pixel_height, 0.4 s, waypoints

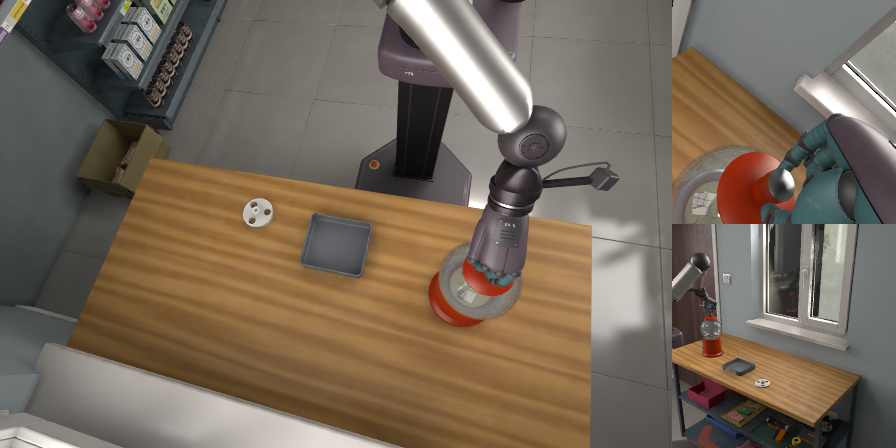R 185 622 146, 0 100 0, -19 0 -98, 17, tips 16 25 124, 15 70 125, 7 45 63, -10 42 57, -22 41 52. Base. Camera 939, -13 93 35, 99 14 0

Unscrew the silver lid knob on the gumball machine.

R494264318499608500508t500494500i500505500m500498509r500500505l501499505 B500500500
